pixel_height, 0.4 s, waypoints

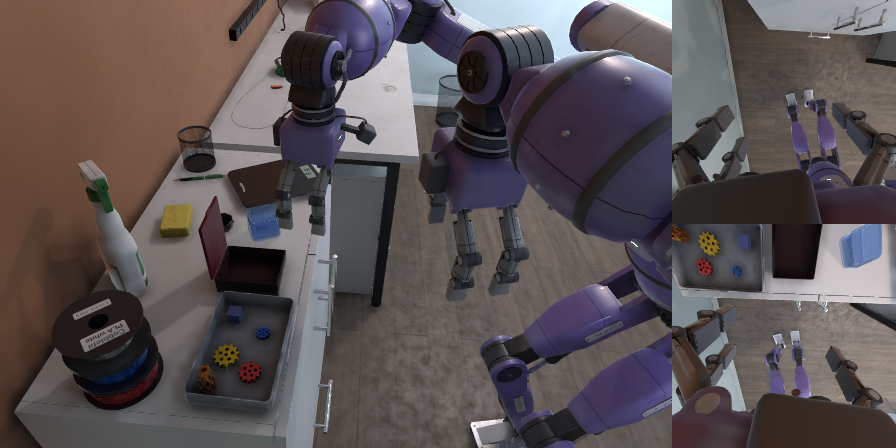R -21 480 629, 1 100 0, 26 -1 97, 128. L 165 409 437, 0 100 0, -18 0 98, 128. Camera 688, 2 64 77, 100 -3 0

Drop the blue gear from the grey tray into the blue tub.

R279244175500518501500 L453254279500500500500
